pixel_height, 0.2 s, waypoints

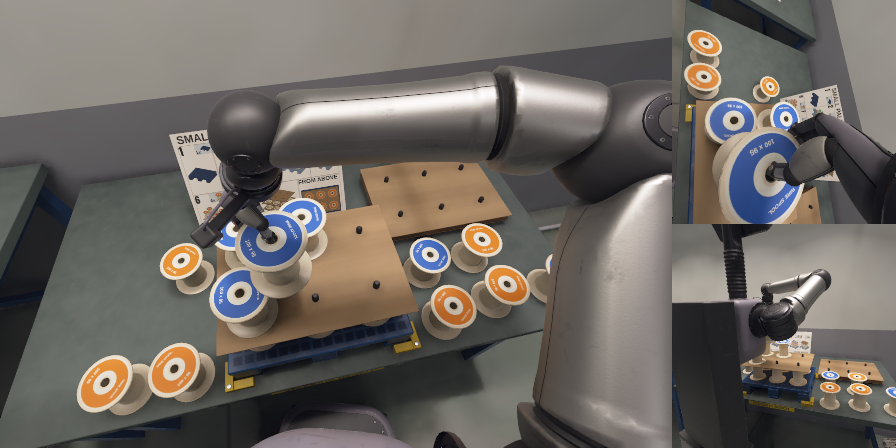R -110 372 238, 26 95 -17, -73 30 61, 18, tips 12 21 105, 18 53 105, 3 49 105, -11 46 102. Base. Camera 757, 0 82 57, 100 0 0

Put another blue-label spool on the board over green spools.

R259235385500500500485t499514496i500497499m501491496r501499500 B500468473
